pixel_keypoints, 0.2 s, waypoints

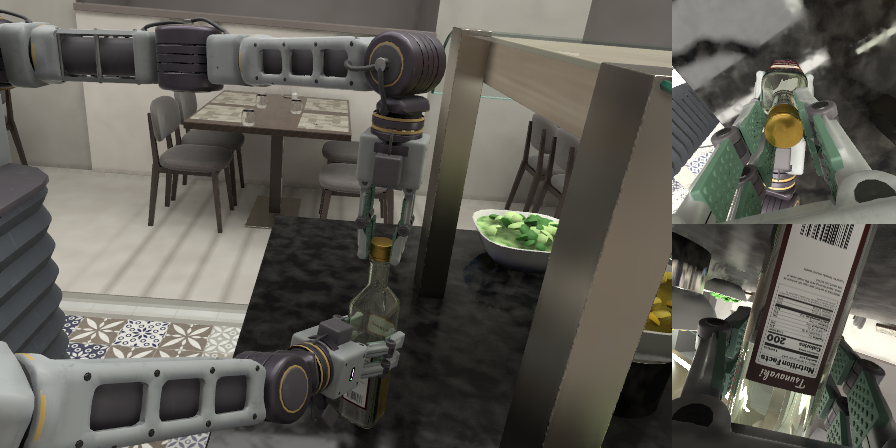R 51 170 768, 55 -3 84, -81 -29 52, 61. L 62 24 705, -8 92 39, 96 17 -21, 29. Camera 1451, 8 -92 -39

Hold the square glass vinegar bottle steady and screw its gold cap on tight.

R488702499555687502514658496 L556399502559535495533522509
